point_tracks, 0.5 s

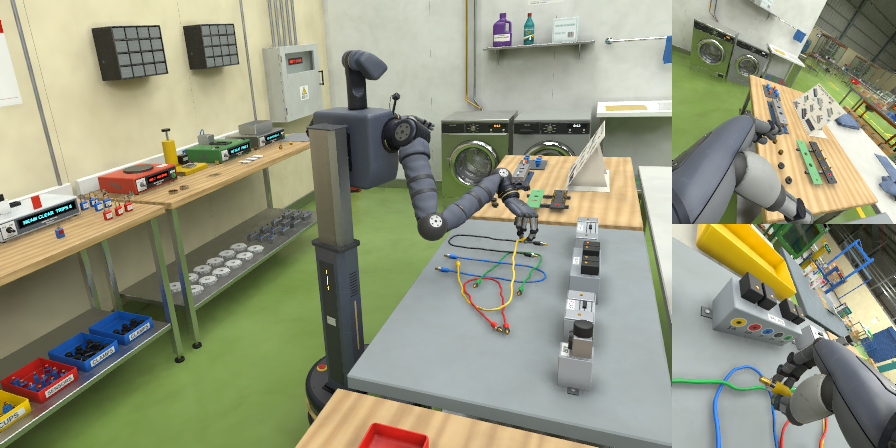R 616 48 1735, -2 100 9, 47 9 -88, 9, tips 15 34 124, 24 58 125, 5 59 125, -9 41 57, -21 41 52. L 395 -404 2265, 87 46 -17, -36 35 -87, 96, tips 15 12 123, 21 -106 124, 4 -106 125, -13 -107 122, -28 -104 102. Base. Camera 778, -8 -94 -33
0: (526.2, 201.1, 1.723)
1: (520.7, 237.4, 1.747)
2: (527.8, 238.4, 1.722)
3: (0.015, 0.034, 0.124)
4: (0.024, 0.058, 0.125)
5: (0.005, 0.059, 0.125)
6: (-0.009, 0.041, 0.057)
7: (-0.021, 0.041, 0.052)
10: (402.6, 115.9, 2.286)
11: (424.9, 130.7, 2.215)
12: (430.5, 125.3, 2.315)
13: (0.015, 0.012, 0.123)
14: (0.021, -0.106, 0.124)
15: (0.004, -0.106, 0.125)
16: (-0.013, -0.107, 0.122)
17: (-0.028, -0.104, 0.102)
base: (0.000, 0.000, 0.000)

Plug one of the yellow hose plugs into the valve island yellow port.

0: (523.6, 200.0, 1.713)
1: (529.0, 235.4, 1.738)
2: (531.1, 236.4, 1.718)
3: (0.018, 0.062, 0.112)
4: (0.021, 0.044, 0.119)
5: (0.005, 0.046, 0.119)
6: (-0.010, 0.043, 0.056)
7: (-0.021, 0.042, 0.051)
10: (402.4, 116.0, 2.286)
11: (424.7, 130.7, 2.216)
12: (430.3, 125.3, 2.316)
